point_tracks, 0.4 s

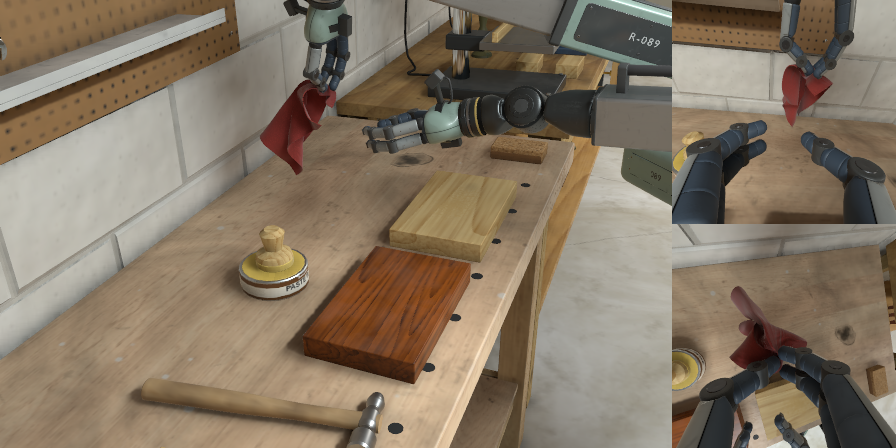R -16 -247 1223, 0 71 70, 56 -58 59, 0, tips 0 -13 145, 12 2 145, -12 2 146. L 72 -153 1168, -86 6 51, 42 -47 77, 37, tips 0 27 145, 12 -27 146, -12 -27 146. Camera 615, -5 -88 -47
0: (325.1, 16.1, 1.139)
1: (322.5, 82.5, 1.218)
2: (329.1, 77.1, 1.229)
3: (0.000, -0.013, 0.145)
4: (0.012, 0.002, 0.145)
5: (-0.012, 0.002, 0.146)
10: (447.2, 120.2, 1.107)
11: (384.9, 123.7, 1.190)
12: (372.0, 136.4, 1.146)
13: (0.000, 0.027, 0.145)
14: (0.012, -0.027, 0.146)
15: (-0.012, -0.027, 0.146)

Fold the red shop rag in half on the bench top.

0: (325.0, 16.1, 1.139)
1: (322.4, 82.6, 1.218)
2: (329.0, 77.1, 1.229)
3: (0.000, -0.003, 0.140)
4: (0.012, -0.006, 0.141)
5: (-0.012, -0.008, 0.141)
10: (418.0, 112.5, 1.123)
11: (358.3, 115.9, 1.204)
12: (348.3, 134.0, 1.171)
13: (0.000, 0.024, 0.145)
14: (0.012, -0.025, 0.147)
15: (-0.012, -0.025, 0.146)
